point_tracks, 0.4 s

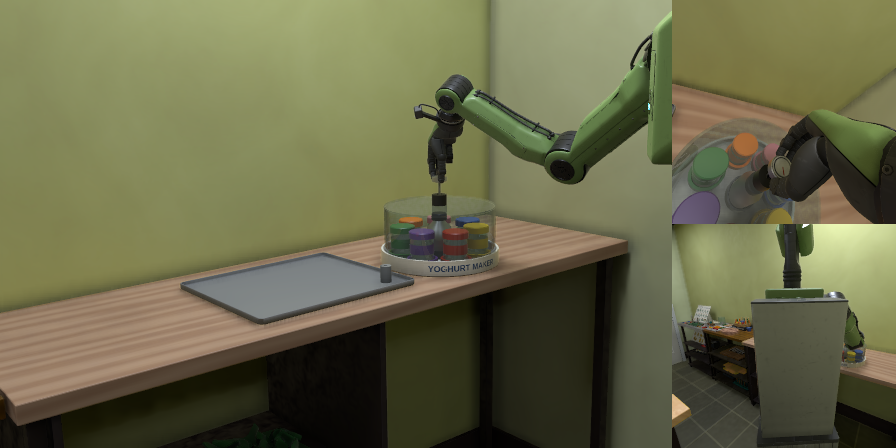R 245 -115 1889, 4 98 20, -8 -19 98, 28, tips 15 25 124, 24 68 125, 6 68 125, -10 42 56. Base. Camera 496, -3 -98 -21
0: (437.4, 124.0, 1.866)
1: (440.3, 176.1, 1.866)
2: (436.1, 173.4, 1.913)
3: (0.015, 0.025, 0.124)
4: (0.024, 0.068, 0.125)
5: (0.006, 0.068, 0.125)
6: (-0.010, 0.042, 0.056)
base: (0.000, 0.000, 0.000)

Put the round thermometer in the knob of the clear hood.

0: (437.3, 134.1, 1.870)
1: (439.6, 185.6, 1.877)
2: (436.7, 183.6, 1.910)
3: (0.016, 0.038, 0.121)
4: (0.023, 0.060, 0.123)
5: (0.006, 0.061, 0.123)
6: (-0.010, 0.042, 0.057)
